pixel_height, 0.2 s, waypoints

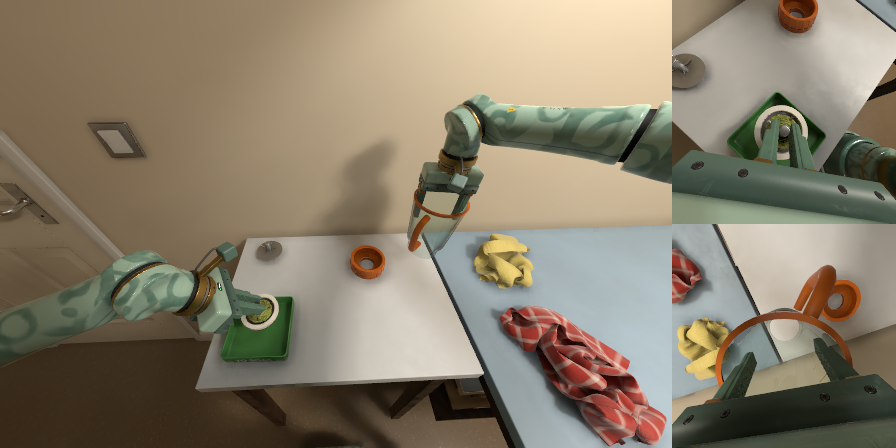R 243 345 421, 0 100 0, -99 0 11, 80. L -169 443 235, 46 83 30, 54 0 -84, 15. Base. Camera 550, 0 67 74, 100 0 0

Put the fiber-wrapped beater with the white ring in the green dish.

R435212205500500500530 L250307105500500500485 B500500500
